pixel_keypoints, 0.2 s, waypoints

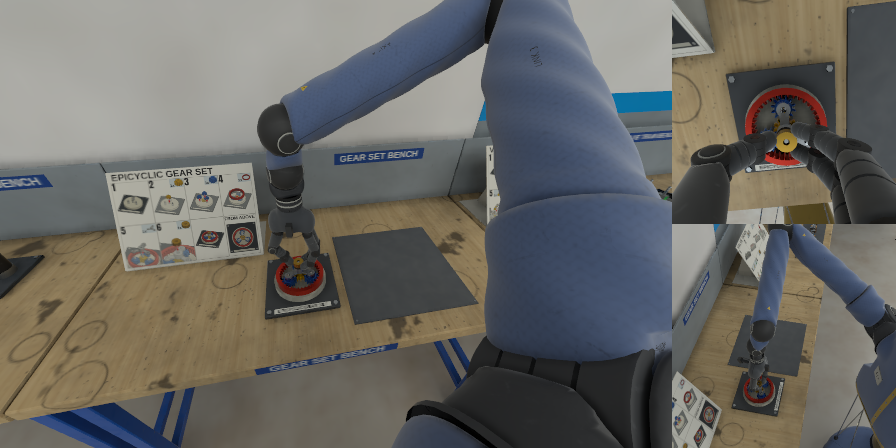R -107 99 689, 0 80 60, 100 -1 1, 17, tips 0 -20 176, 15 18 178, -15 20 178. Head -33 37. Camera 587, 0 -80 -60

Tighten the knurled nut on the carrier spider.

R456500501457550506464554495t500507498i500494498m500494498
